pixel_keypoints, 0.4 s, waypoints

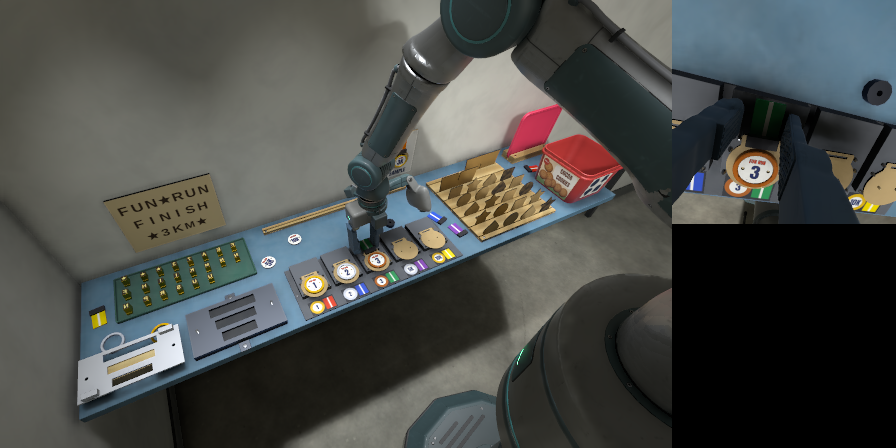R 93 44 919, 8 65 75, 91 -36 21, 39. Base. Camera 733, 0 -68 -73

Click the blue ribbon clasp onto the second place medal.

R540465492530519495551509489
